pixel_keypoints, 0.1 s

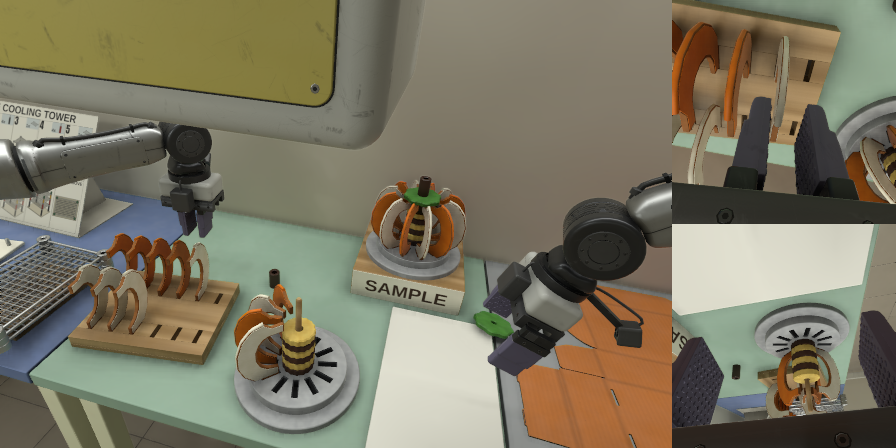R 223 143 526, -38 74 55, -26 49 -83, 94. L -260 4 742, -6 86 51, 99 12 -9, 20. Base. Camera 577, 6 -85 -52

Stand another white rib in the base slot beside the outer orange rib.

R727569500 L354419510372508509352504508 B500500500
